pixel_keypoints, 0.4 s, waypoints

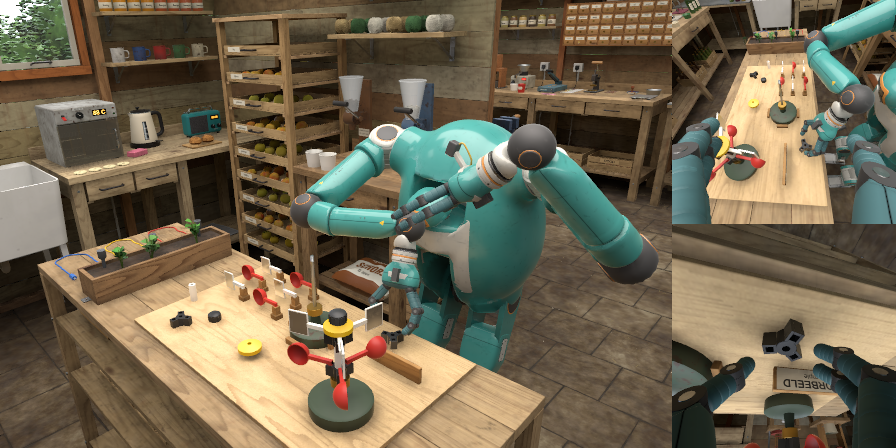R 132 236 1193, -19 98 -5, 87 14 -47, 60, tips 0 -39 145, 12 39 147, -12 38 147. L 168 -21 956, -59 42 69, 70 -18 70, 126, tips 0 75 145, 12 -74 147, -12 -74 147. Base. Camera 715, -3 -93 -36

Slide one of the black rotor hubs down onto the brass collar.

R563587507537655508572668506t500500500m500500500 L637436500609473500565492500 B500500500
